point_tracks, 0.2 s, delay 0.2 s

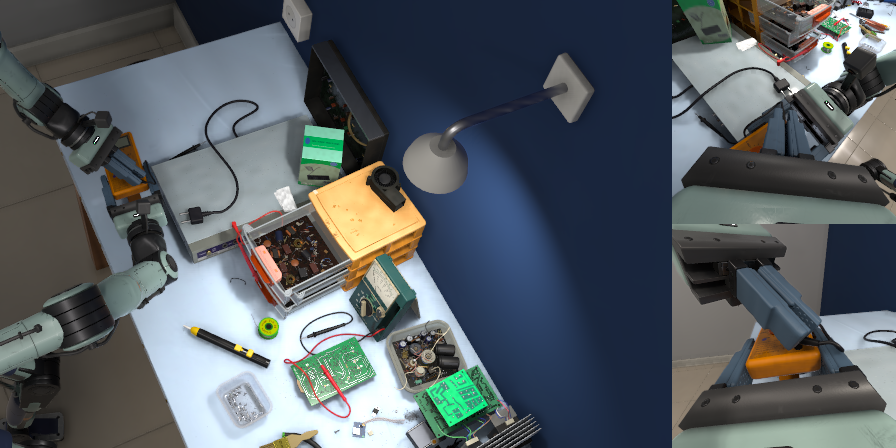R -417 -94 1822, -35 -82 45, 94 -31 16, 75. L -391 -92 1779, 69 58 44, -41 81 -42, 7. Camera 1654, 12 -49 -86
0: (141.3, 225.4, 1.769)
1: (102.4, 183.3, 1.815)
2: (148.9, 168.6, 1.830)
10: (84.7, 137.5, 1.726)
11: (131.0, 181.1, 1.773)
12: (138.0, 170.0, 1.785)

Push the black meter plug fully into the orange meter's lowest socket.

0: (141.6, 222.9, 1.763)
1: (104.6, 179.7, 1.808)
2: (146.3, 166.2, 1.822)
10: (85.9, 141.2, 1.739)
11: (132.6, 182.7, 1.789)
12: (137.6, 174.6, 1.798)
